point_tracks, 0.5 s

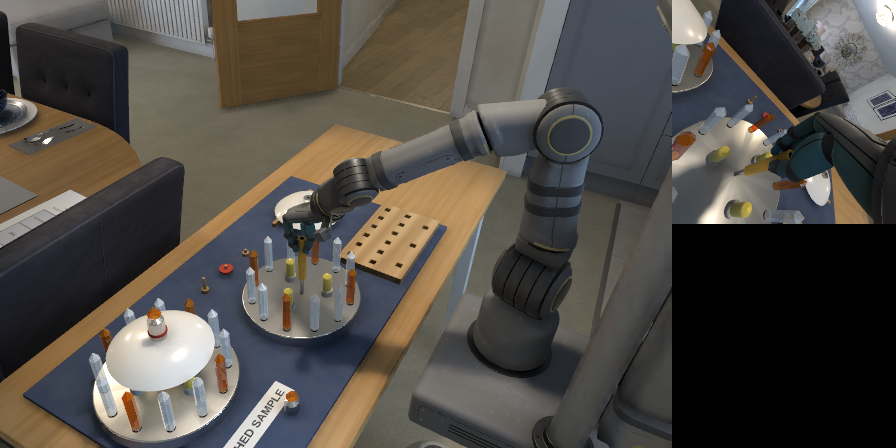R -67 42 1010, -3 76 65, -82 -39 42, 6, tips 12 28 104, 20 44 105, 5 50 105. Base. Camera 1607, 4 -81 -59
0: (298.1, 194.7, 0.932)
1: (304.8, 248.3, 1.004)
2: (293.7, 242.7, 1.015)
3: (0.012, 0.028, 0.104)
4: (0.020, 0.044, 0.105)
5: (0.005, 0.050, 0.105)
base: (0.000, 0.000, 0.000)

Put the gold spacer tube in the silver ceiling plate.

0: (298.4, 214.6, 0.957)
1: (303.5, 265.0, 1.030)
2: (295.3, 260.6, 1.039)
3: (0.011, 0.040, 0.100)
4: (0.019, 0.042, 0.104)
5: (0.005, 0.042, 0.101)
